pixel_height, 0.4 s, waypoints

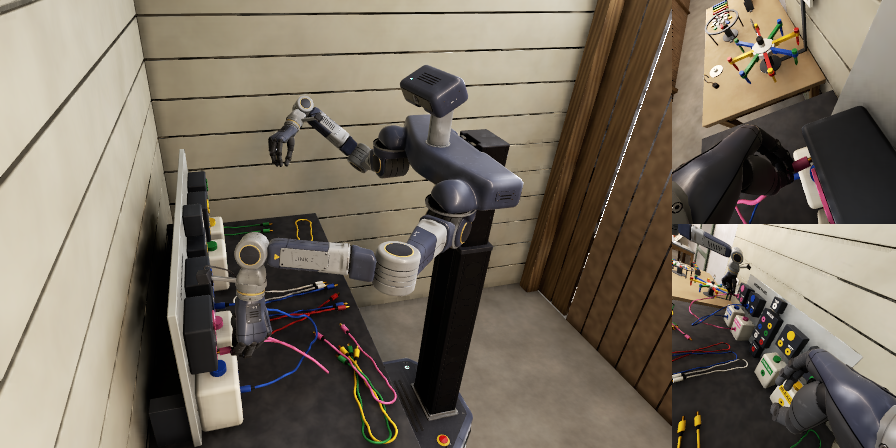R -177 677 1583, -5 94 -35, -59 -31 -75, 24, tips 15 27 124, 24 66 125, 6 67 126, -10 40 66, -21 39 59. L -207 778 776, -36 89 27, -36 -40 84, 1, tips 13 -40 125, 23 -57 126, 5 -54 126, -10 -41 62, -21 -40 56. Base. Camera 1014, 1 51 86, 100 -2 0

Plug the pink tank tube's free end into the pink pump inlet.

R282162337500500499501t500500500i500500500m500500500r500500500l500500500 L224342237500502504499t503482494i499511497m500509496r500500500l500500499 B500500500
